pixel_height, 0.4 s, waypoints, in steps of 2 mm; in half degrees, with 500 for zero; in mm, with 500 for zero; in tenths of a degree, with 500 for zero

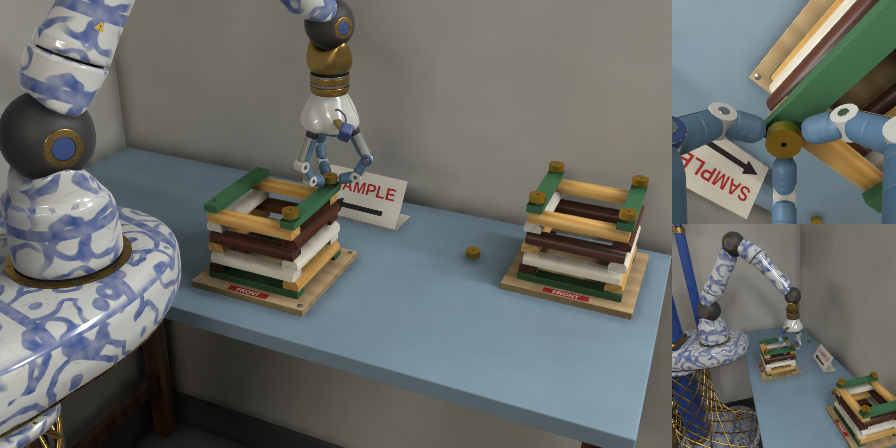R -11 514 1145, -1 100 0, -97 0 25, 29, tips 0 -23 132, 19 11 132, -19 12 132. Base. Camera 1463, 0 46 89, 100 0 0

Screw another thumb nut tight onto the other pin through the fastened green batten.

R329182474500423500489t500505500i496498500m504497500 B500500500
